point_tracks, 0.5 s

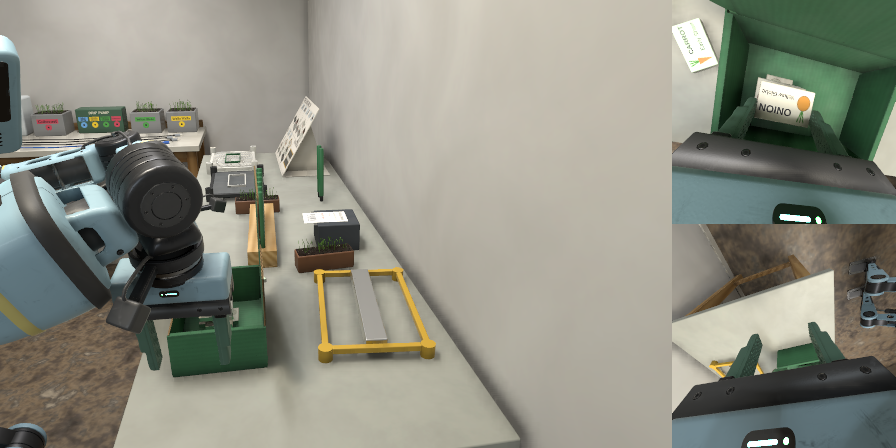R -164 146 553, 0 85 52, -99 6 -9, 66. L -243 116 925, 33 86 39, 18 35 -92, 74. Base. Camera 1307, 0 -93 -36
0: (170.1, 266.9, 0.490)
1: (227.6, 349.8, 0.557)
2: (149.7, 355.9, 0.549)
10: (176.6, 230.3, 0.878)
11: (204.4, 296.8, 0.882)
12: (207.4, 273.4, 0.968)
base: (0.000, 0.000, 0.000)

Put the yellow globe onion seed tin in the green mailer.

0: (170.0, 266.7, 0.490)
1: (227.5, 349.6, 0.557)
2: (149.6, 355.8, 0.549)
10: (177.7, 242.2, 0.887)
11: (205.5, 306.6, 0.895)
12: (208.1, 285.1, 0.972)
